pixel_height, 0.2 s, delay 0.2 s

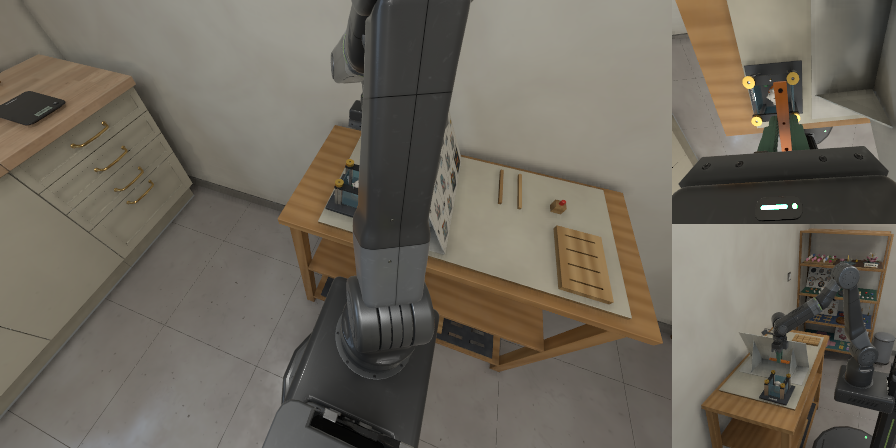R 91 502 585, 1 100 -1, 93 -1 -37, 15. Base. Camera 728, 0 82 57, 100 0 0

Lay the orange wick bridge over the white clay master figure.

R359166154501500501485 B500500500
